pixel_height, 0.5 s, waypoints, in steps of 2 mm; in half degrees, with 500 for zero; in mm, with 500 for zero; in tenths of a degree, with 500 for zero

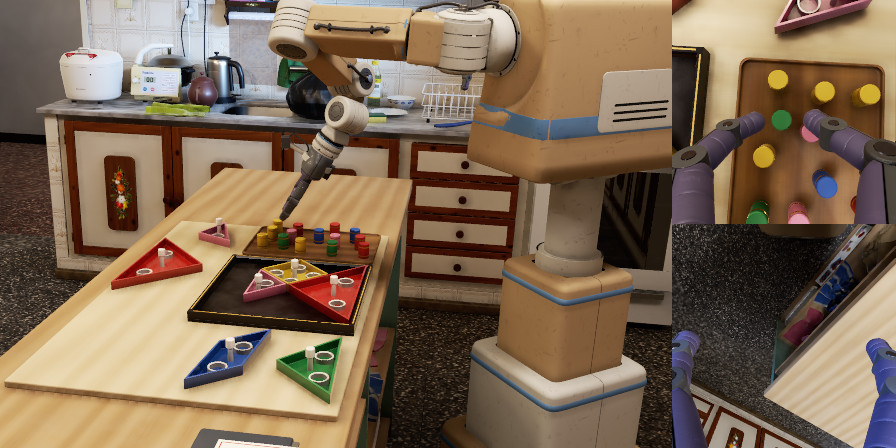R 363 258 1865, 0 100 0, -89 0 -46, 126, tips 0 -74 146, 0 74 147. L -90 492 1590, -51 86 5, 6 -2 100, 29, tips 0 23 146, 0 -22 146. Base. Camera 1430, 1 31 95, 100 -3 0

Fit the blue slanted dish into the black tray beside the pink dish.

R490082586500500500500 L269240468499489477501t500500500i500500500 B500500500
